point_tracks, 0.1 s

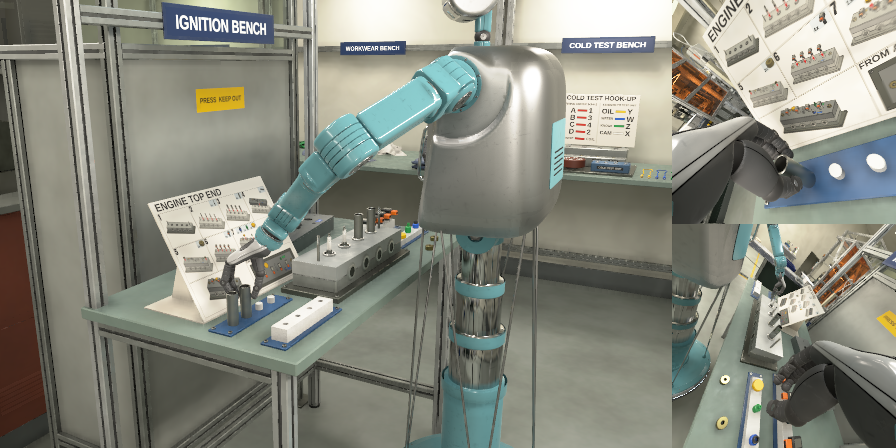R 327 -200 2011, 0 97 25, -85 13 -51, 22, tips 15 28 124, 24 65 126, 7 66 125. L -208 158 1422, 0 97 25, 100 2 -6, 25, tips 16 -27 125, 24 -68 125, 6 -67 126. Base. Camera 572, 0 -97 -25
0: (437.3, 124.2, 1.981)
1: (440.8, 160.9, 2.022)
2: (430.8, 162.0, 2.000)
3: (0.015, 0.028, 0.124)
4: (0.024, 0.065, 0.126)
5: (0.007, 0.066, 0.125)
10: (242.4, 241.7, 1.392)
11: (254.0, 292.2, 1.421)
12: (234.7, 291.7, 1.424)
13: (0.016, -0.027, 0.125)
14: (0.024, -0.068, 0.125)
15: (0.006, -0.067, 0.126)
base: (0.000, 0.000, 0.000)

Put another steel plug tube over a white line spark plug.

0: (437.2, 124.1, 1.981)
1: (440.8, 160.8, 2.022)
2: (430.8, 161.9, 2.000)
3: (0.014, 0.028, 0.125)
10: (242.4, 241.7, 1.392)
11: (252.2, 292.1, 1.421)
12: (236.4, 291.8, 1.423)
13: (0.015, -0.032, 0.125)
14: (0.024, -0.064, 0.125)
15: (0.006, -0.062, 0.126)
